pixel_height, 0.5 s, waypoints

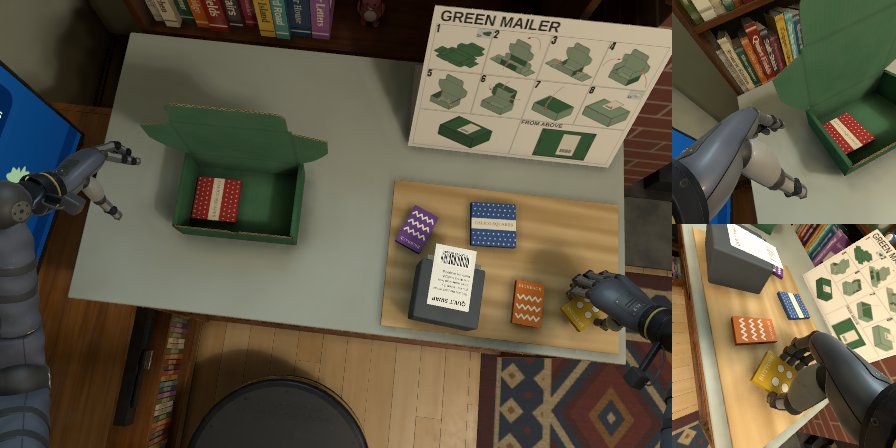R 468 1003 84, 0 100 0, -62 0 79, 49, tips 16 13 124, 21 78 125, 4 77 125, -13 77 122, -27 73 109. L -389 926 299, 34 94 -6, -18 0 -98, 93, tips 15 8 124, 21 -98 126, 4 -102 126, -12 -103 122, -28 -100 105. Base. Camera 1214, 0 97 24, 100 0 0

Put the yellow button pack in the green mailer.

R566289289500512501485t499519497i500490499m500494499r500498499l500500500 L123185288500500500501t500500501i500496499m500500500r500500500l500499499 B500500500
